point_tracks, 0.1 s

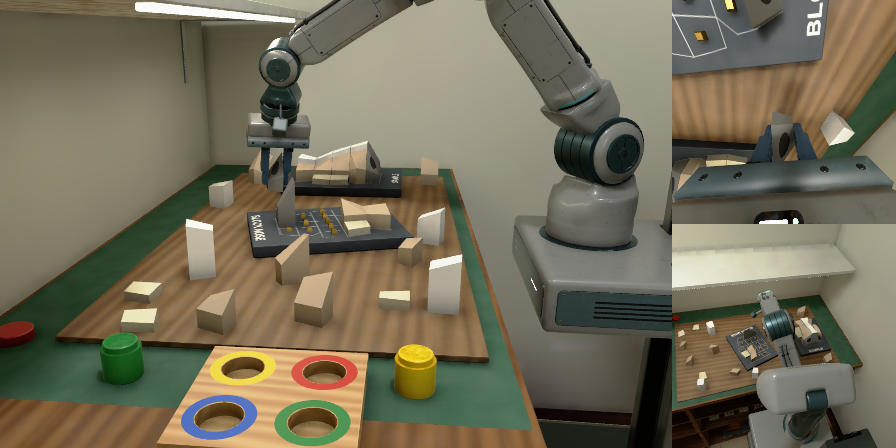R -116 -89 1164, -11 83 55, -98 0 -20, 26. Base. Camera 334, 0 -95 -30
0: (278.0, 117.8, 1.098)
1: (286.1, 176.3, 1.169)
2: (261.7, 175.9, 1.160)
base: (0.000, 0.000, 0.000)

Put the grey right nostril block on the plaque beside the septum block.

0: (282.0, 106.3, 1.041)
1: (284.2, 167.8, 1.113)
2: (264.2, 166.5, 1.105)
